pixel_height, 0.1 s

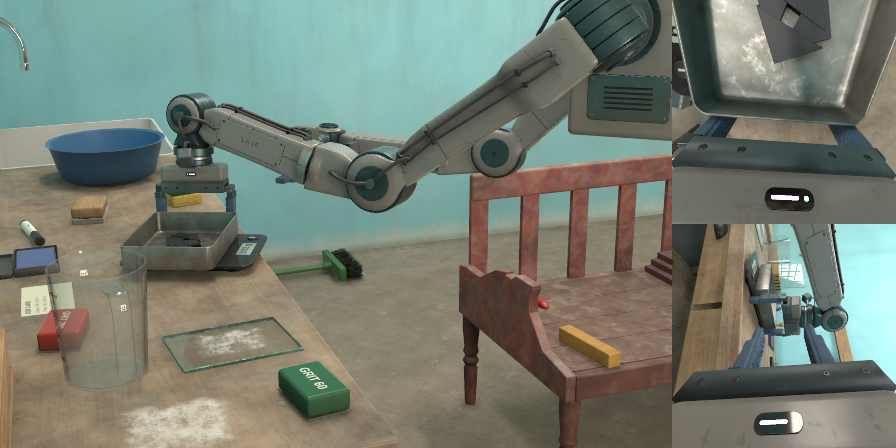R -115 429 1841, -42 0 -91, 0 -100 0, 50. L -259 506 1663, -1 100 -9, -99 0 11, 110. Camera 524, -1 29 96, 100 3 0

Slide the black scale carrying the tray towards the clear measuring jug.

R281164095500500500500 L188240018499499500501
